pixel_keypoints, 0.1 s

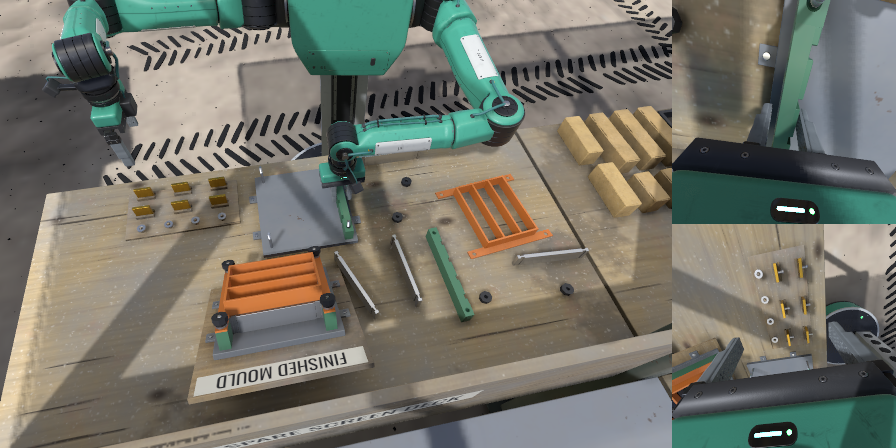R -454 -185 911, -2 54 84, -19 -83 52, 110. L 15 -77 1128, 0 54 84, -98 16 -11, 31. Base. Camera 953, 1 -54 -84

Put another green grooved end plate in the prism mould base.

R270310500 L505409491497456492512451492 B500500500
